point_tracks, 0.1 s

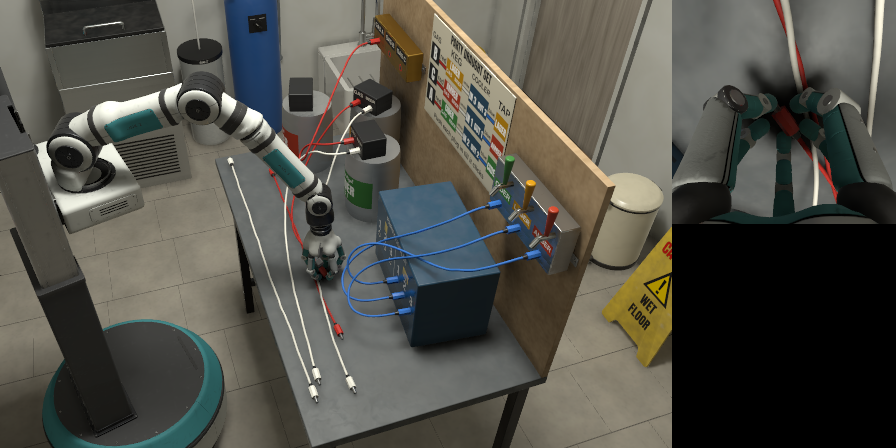R -33 133 1968, 5 79 62, -55 -49 68, 35, tips 0 -26 147, 23 -7 146, 15 21 146, -15 21 147, -23 -8 146. Base. Camera 1452, 0 -74 -68
0: (320.7, 237.1, 1.894)
1: (328.5, 275.0, 1.949)
2: (318.1, 264.5, 1.987)
3: (0.000, -0.026, 0.147)
4: (0.023, -0.007, 0.146)
5: (0.015, 0.021, 0.146)
6: (-0.015, 0.021, 0.147)
7: (-0.023, -0.008, 0.146)
base: (0.000, 0.000, 0.000)

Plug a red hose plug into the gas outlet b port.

0: (317.1, 234.4, 1.907)
1: (327.2, 273.6, 1.950)
2: (317.9, 265.8, 1.988)
3: (0.000, -0.023, 0.146)
4: (0.022, -0.007, 0.146)
5: (0.014, 0.019, 0.146)
6: (-0.013, 0.019, 0.146)
7: (-0.022, -0.007, 0.146)
